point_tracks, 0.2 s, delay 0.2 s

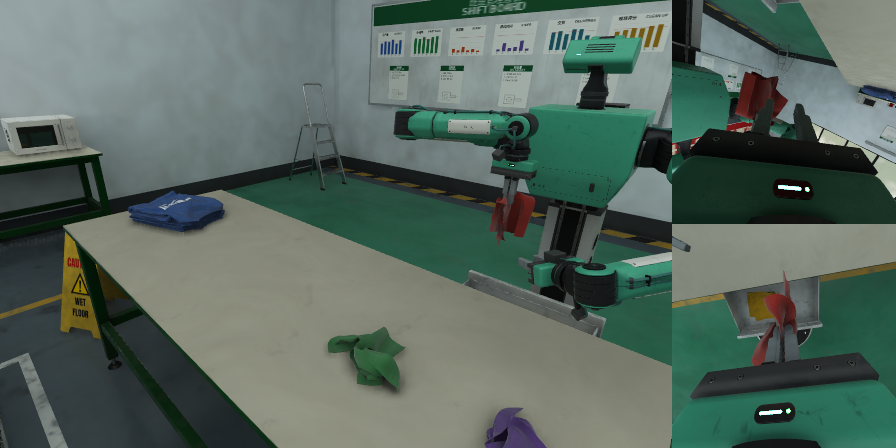R 504 -72 1126, 0 92 38, -73 -26 63, 3. L 493 94 977, -13 -14 98, -98 17 -10, 30. Base. Camera 1459, 0 -93 -37
0: (514.5, 157.9, 1.081)
1: (511.2, 199.3, 1.119)
2: (503.1, 197.5, 1.134)
10: (562.5, 272.9, 0.859)
11: (519.9, 261.8, 0.974)
12: (538.3, 258.3, 0.979)
base: (0.000, 0.000, 0.000)

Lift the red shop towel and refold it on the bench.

0: (511.6, 153.8, 1.079)
1: (508.4, 195.1, 1.120)
2: (500.9, 194.2, 1.128)
10: (549.5, 271.8, 0.885)
11: (511.2, 255.0, 0.998)
12: (529.8, 253.4, 1.002)
